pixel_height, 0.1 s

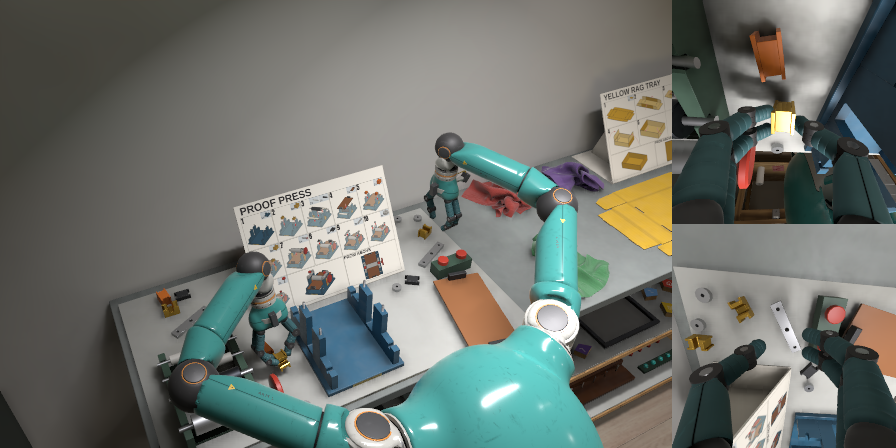R 285 1046 1322, 0 100 0, 56 0 -83, 40, tips 0 -29 146, 12 28 147, -12 28 147. L -132 1114 907, 20 95 -22, 85 -6 53, 19, tips 0 17 144, 12 -19 146, -12 -19 146. Base. Camera 1177, 0 63 78, 100 0 0

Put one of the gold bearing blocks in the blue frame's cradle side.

R439218131500500500499t500500500i500500500m500500500 L280355061474492481485t500482492i500515495m500515495 B500500500
